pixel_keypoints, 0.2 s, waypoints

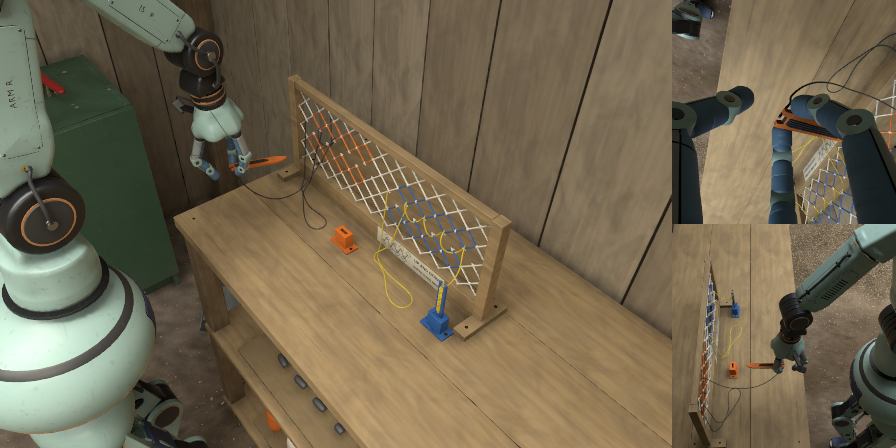R -200 -112 1161, 13 68 72, 87 -42 25, 30, tips 0 -35 147, 14 7 148, -16 7 149. Base. Camera 1742, -1 -74 -68

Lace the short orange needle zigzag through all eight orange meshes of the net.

R405348545415423546430412541t500500500i493500498m507498498 B500500500
